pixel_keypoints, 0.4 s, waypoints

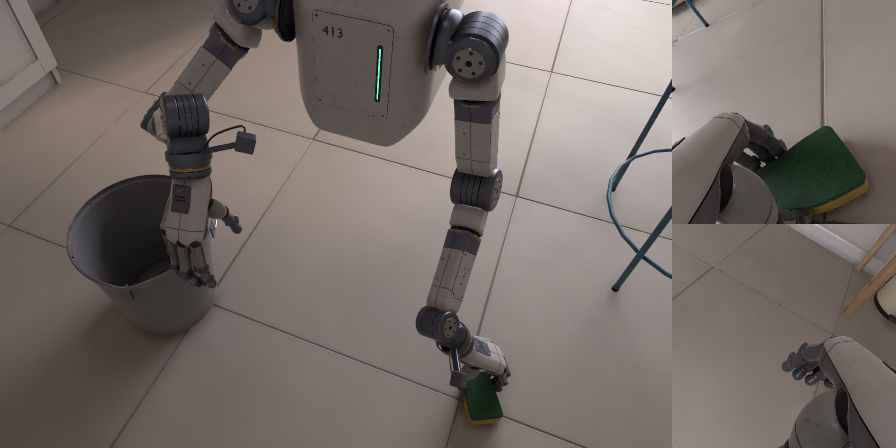R -180 46 841, 28 58 77, -34 81 -48, 85, tips 15 -3 124, 21 97 125, 4 97 125, -12 98 122, -28 98 106. L 291 331 1085, 2 75 66, -100 5 -4, 43, tips 16 -16 124, 21 -74 125, 4 -74 125, -13 -72 122, -27 -72 109. Camera 1079, -1 -63 -78

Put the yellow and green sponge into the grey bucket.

R348474500399504498371583501t500500501i500499500m500500500r500500500 L651685491630739492653737491t499494500i500506500m500505499r500505499l500503500
